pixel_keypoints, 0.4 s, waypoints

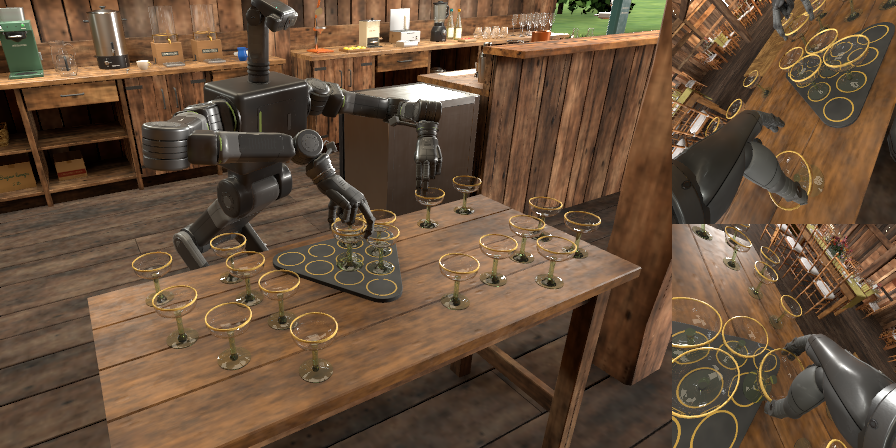R 32 11 1193, 2 90 43, 90 17 -40, 78, tips 15 3 125, 24 96 125, 6 95 125, -11 43 56, -22 42 51. L 255 -121 1483, 1 90 43, 10 -43 90, 96, tips 15 13 123, 24 -106 124, 6 -106 126, -10 -40 66, -21 -39 60. Base. Camera 1423, -2 -90 -43

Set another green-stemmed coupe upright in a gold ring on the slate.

R512442511496506508528514515t501537496i498480501m501482499r501499500l501499501 L596384514588431510597450517t500500500i500500500m500500500r500499499l500500500 B500500500
